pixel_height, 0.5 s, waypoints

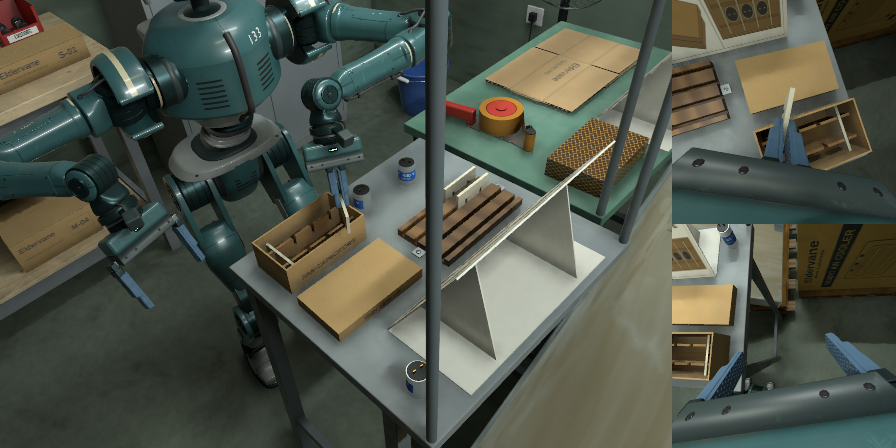R -356 709 649, 42 86 -28, -57 1 -82, 110. L -71 749 858, 9 90 -43, -98 -1 -21, 5. Base. Camera 890, -7 69 72, 99 11 0

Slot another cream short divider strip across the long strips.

R172277181 L297210136503445501495 B500500500
